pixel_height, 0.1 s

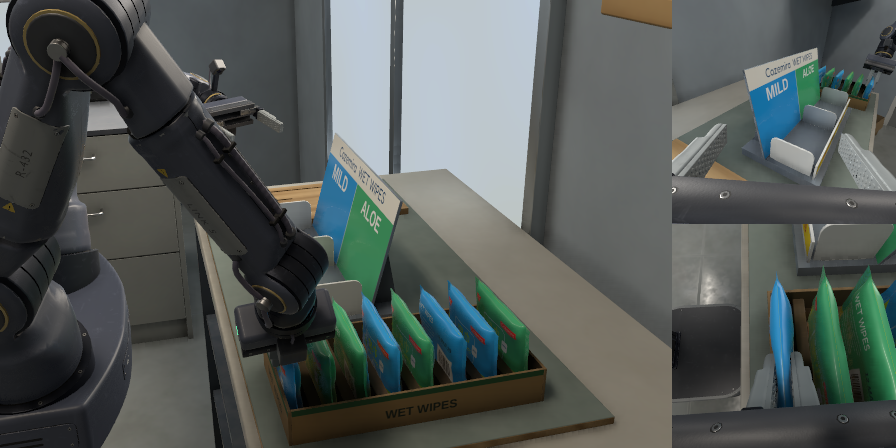R -74 524 836, -8 81 58, 96 -8 25, 12. L -169 409 1470, 66 19 -72, -74 0 -68, 110. Base. Camera 611, -1 38 92, 100 2 0

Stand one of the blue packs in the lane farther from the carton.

R283353088500500500499 L253131203 B500500500
